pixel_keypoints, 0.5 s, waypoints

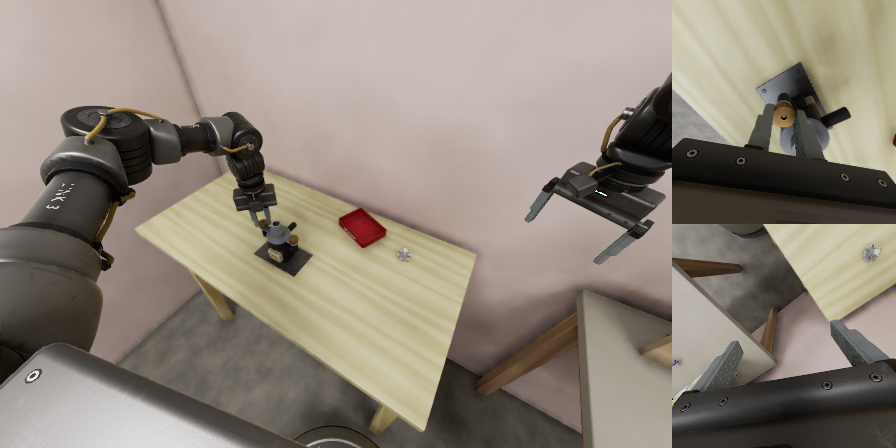R 422 20 468, 0 71 71, -54 -60 60, 110. L -227 -8 786, 0 71 71, 97 -18 17, 25. Base. Camera 675, 0 -71 -71

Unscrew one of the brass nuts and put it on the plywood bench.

R776433499767549500691484499 L417448500428489511425501489 B500500500
